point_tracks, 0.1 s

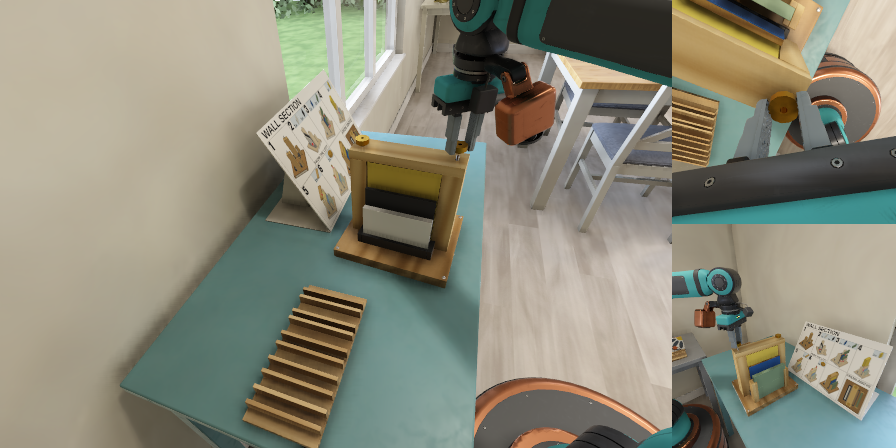R 224 -143 589, 7 74 67, 97 -21 13, 26. Camera 581, -7 -74 -67
0: (473.4, 74.6, 0.508)
1: (447.5, 146.2, 0.586)
2: (470.9, 141.6, 0.592)

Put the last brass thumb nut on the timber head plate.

0: (473.0, 78.2, 0.511)
1: (451.0, 148.2, 0.590)
2: (467.1, 145.0, 0.594)
